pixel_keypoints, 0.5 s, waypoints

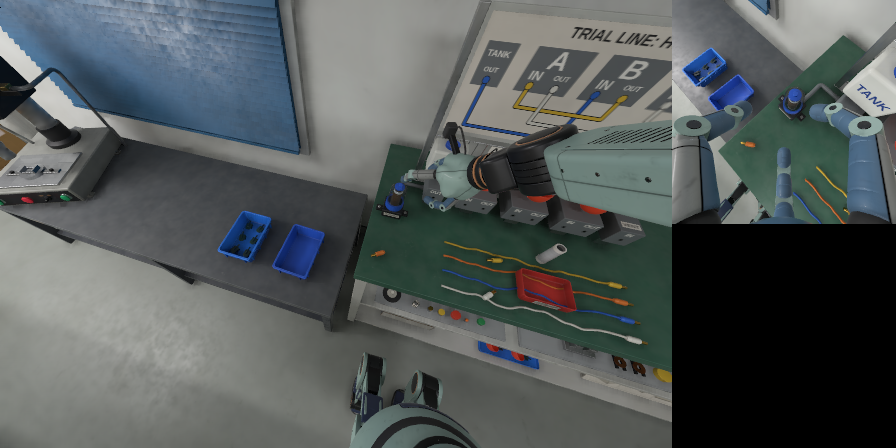R 209 -98 556, -30 -6 95, 94 11 31, 71, tips 0 -49 146, 36 21 146, -36 21 146. Base. Camera 647, 0 -54 -84

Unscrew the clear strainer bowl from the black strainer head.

R583379685548419672583437609t500499500i508504501m492504501 B500500500
